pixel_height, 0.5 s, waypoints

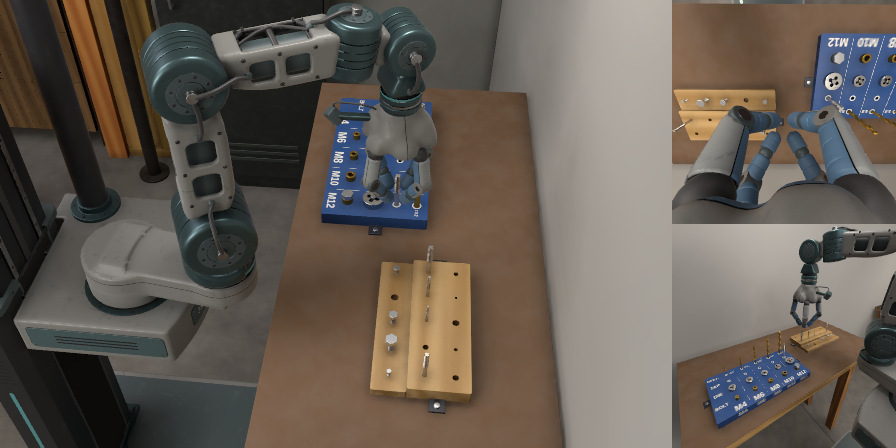R 80 814 884, 1 100 0, 78 -1 63, 20, tips 0 -19 157, 20 0 158, 0 19 157, -20 0 157. Base. Camera 980, -1 71 70, 100 2 0

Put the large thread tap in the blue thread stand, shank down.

R431236105500500501500t500500500i500500500m500501500r501500500 B500500500
